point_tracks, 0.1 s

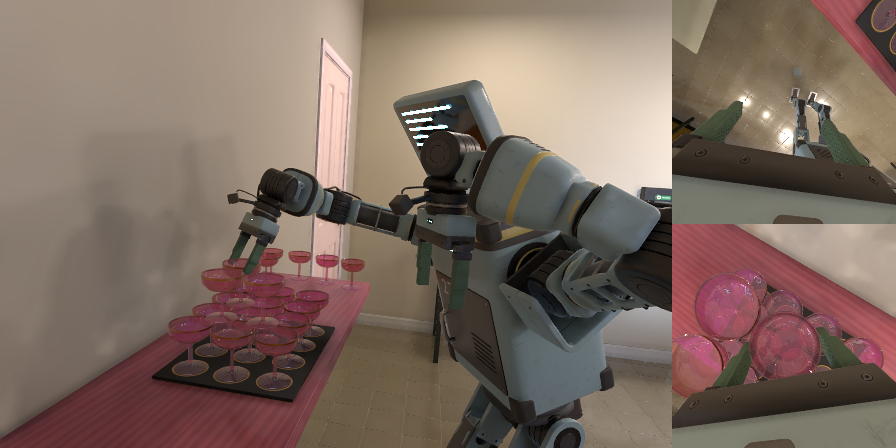R -224 95 1046, -42 90 -10, -53 -15 83, 87. L 162 101 705, -6 99 14, -22 -15 96, 110. Base. Camera 465, 6 -99 -14
0: (262.1, 217.6, 1.059)
1: (248.2, 269.0, 1.002)
2: (232.0, 258.5, 1.091)
10: (444.4, 211.9, 0.687)
11: (420.9, 276.1, 0.767)
12: (457.2, 300.3, 0.642)
base: (0.000, 0.000, 0.000)

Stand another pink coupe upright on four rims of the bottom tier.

0: (262.0, 218.9, 1.059)
1: (247.7, 270.1, 1.005)
2: (232.4, 260.0, 1.089)
10: (444.5, 211.9, 0.687)
11: (421.0, 276.0, 0.767)
12: (457.3, 300.2, 0.642)
